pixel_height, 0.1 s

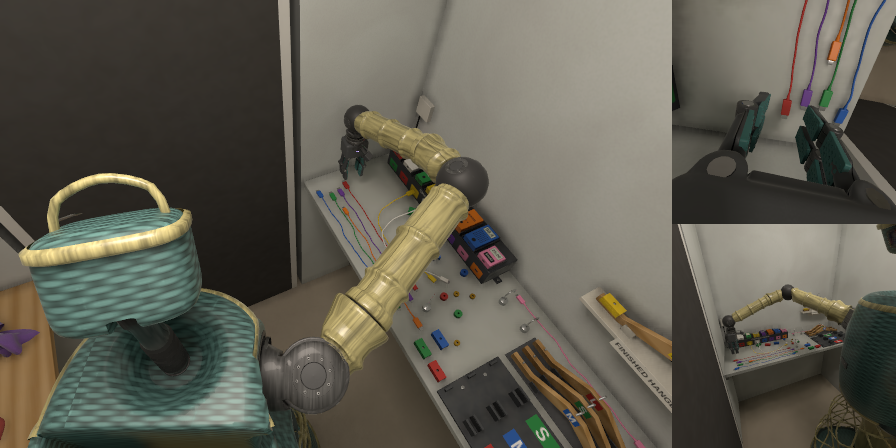R 125 1082 1020, 1 100 -1, -94 1 -35, 46. Base. Camera 1180, 5 81 58, 100 -6 0

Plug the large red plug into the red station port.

R348174068500487500500 B500500500
